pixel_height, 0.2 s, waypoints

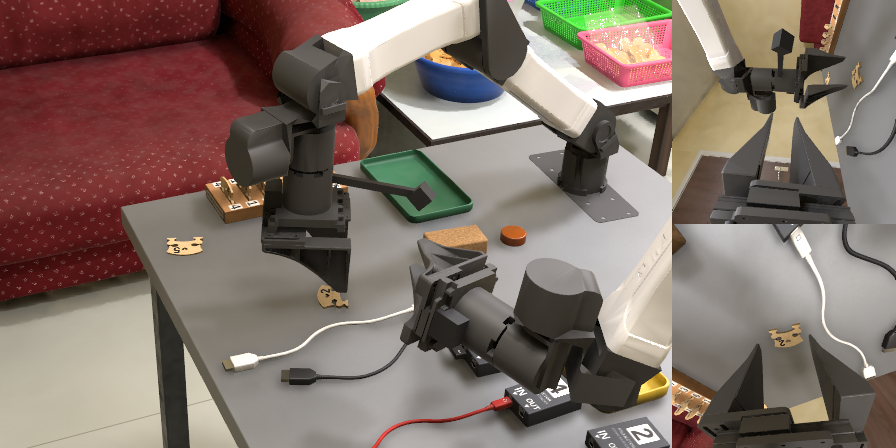R 25 756 1104, -2 100 0, 1 0 -100, 62. L 109 654 977, -71 -10 70, -20 98 -7, 28. Camera 797, 1 53 85, 100 -2 0

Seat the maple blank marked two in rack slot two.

R338277028500496500500 L424257143500500500500
